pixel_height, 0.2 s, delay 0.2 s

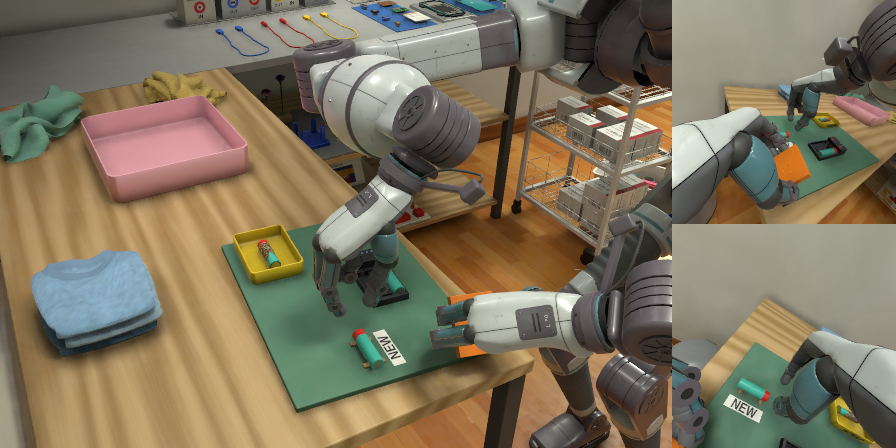R 19 595 725, 0 100 0, -93 0 -36, 11, tips 21 36 153, 23 80 155, 9 54 92. L 173 593 678, -17 69 71, 98 1 22, 51, tips 22 -20 153, 30 -91 155, 7 -92 155. Base. Camera 667, -1 55 84, 100 1 0

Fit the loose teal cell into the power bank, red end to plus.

R367327051500499500505t500496500i499503500m500500500 L474320074500500500485t505448482i500532490m500519494
